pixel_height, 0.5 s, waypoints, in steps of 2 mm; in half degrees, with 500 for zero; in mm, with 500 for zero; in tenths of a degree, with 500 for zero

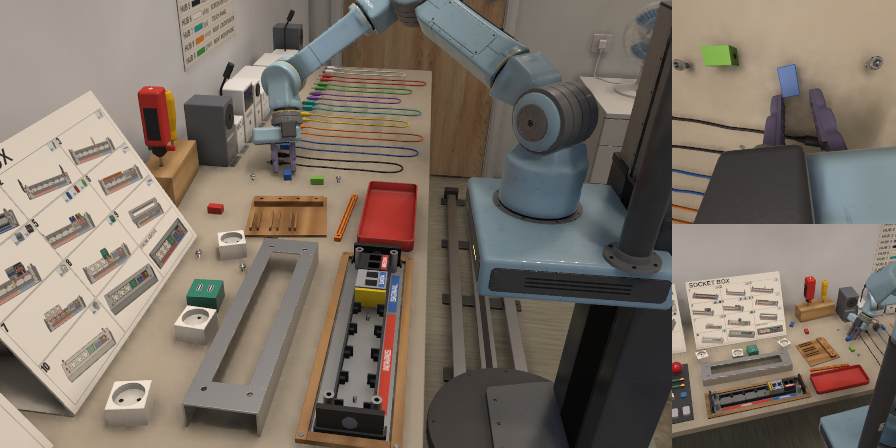R -97 539 1194, 8 87 -49, -99 1 -15, 26. Base. Camera 1405, 0 50 87, 100 -1 0

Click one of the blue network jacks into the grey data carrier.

R289166433500500500474 B500500500
